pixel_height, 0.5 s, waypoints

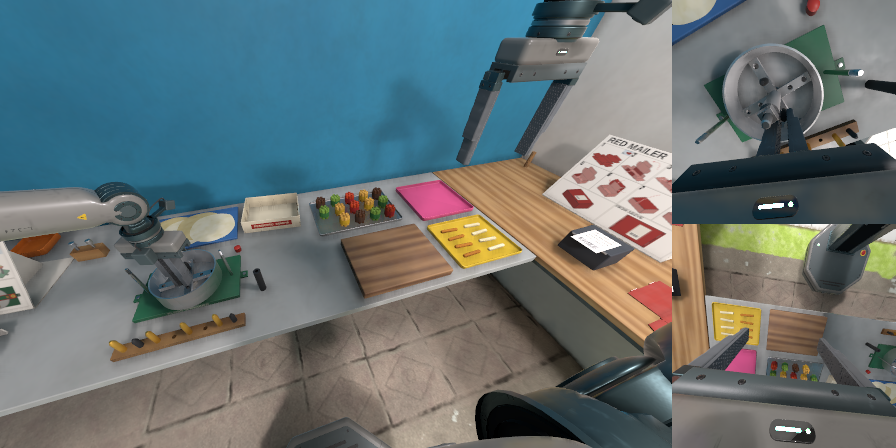R 301 180 407, 0 100 0, -96 0 -28, 128. L -419 521 354, 0 100 0, 100 0 2, 12. Base. Camera 599, 0 67 75, 100 0 0

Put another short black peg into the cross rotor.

R494151419 L183281067500500500488 B500500500
